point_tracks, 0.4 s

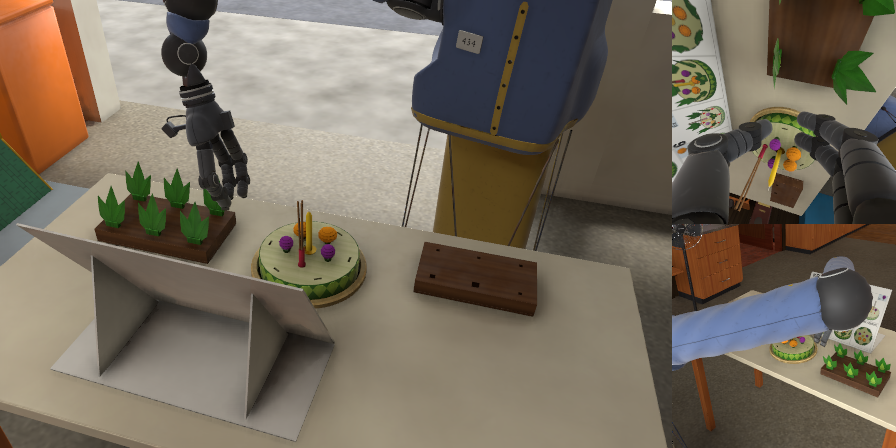R -204 -59 1075, 23 90 37, 20 -41 89, 30, tips 0 -27 176, 15 26 178, -15 26 178. Base. Camera 1542, 2 -80 -60
0: (208.8, 132.1, 1.031)
1: (223.2, 197.3, 1.053)
2: (232.9, 187.7, 1.098)
3: (0.000, -0.027, 0.176)
4: (0.015, 0.026, 0.178)
5: (-0.015, 0.026, 0.178)
base: (0.000, 0.000, 0.000)

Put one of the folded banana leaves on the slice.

0: (177.5, 126.4, 1.044)
1: (189.2, 191.7, 1.054)
2: (201.8, 184.5, 1.100)
